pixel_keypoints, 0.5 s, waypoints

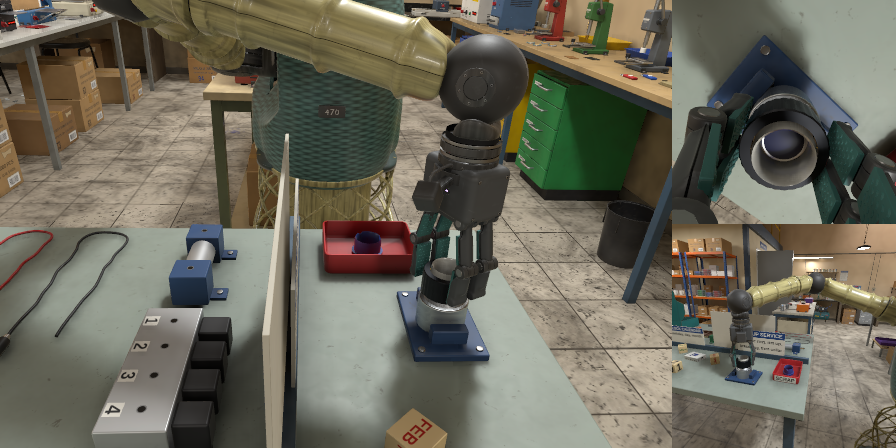R 136 60 602, -4 88 46, -48 -43 77, 57. Base. Camera 1270, 4 -88 -46

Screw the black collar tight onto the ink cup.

R625438504599593507619555498 B500500500
